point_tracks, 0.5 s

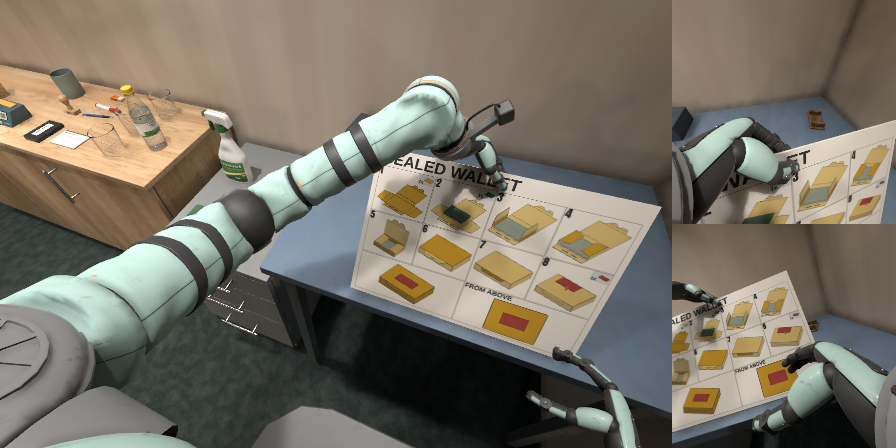R 310 221 463, -61 -25 75, 72 -56 41, 70, tips 13 -2 104, 18 81 105, 3 81 105. L 269 -67 519, 61 76 23, -37 53 -76, 0, tips 15 -33 104, 18 -44 105, 4 -42 104. Base. Head 23 45. Camera 1397, -4 -64 -77
0: (661.8, 437.0, 0.373)
1: (533.2, 398.9, 0.444)
2: (561.2, 352.5, 0.481)
3: (0.013, -0.002, 0.104)
4: (0.018, 0.081, 0.105)
5: (0.003, 0.081, 0.105)
10: (461.6, 120.9, 0.491)
11: (499.7, 184.6, 0.512)
12: (499.4, 179.3, 0.527)
13: (0.015, -0.033, 0.104)
14: (0.018, -0.044, 0.105)
15: (0.004, -0.042, 0.104)
base: (0.000, 0.000, 0.000)
head: (0.399, 0.794)

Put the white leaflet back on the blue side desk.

0: (661.9, 436.7, 0.373)
1: (533.3, 398.8, 0.444)
2: (561.3, 352.4, 0.481)
10: (461.3, 121.1, 0.492)
11: (499.4, 186.0, 0.509)
12: (499.0, 178.1, 0.532)
13: (0.014, -0.026, 0.103)
14: (0.018, -0.052, 0.105)
15: (0.006, -0.049, 0.104)
head: (0.398, 0.794)
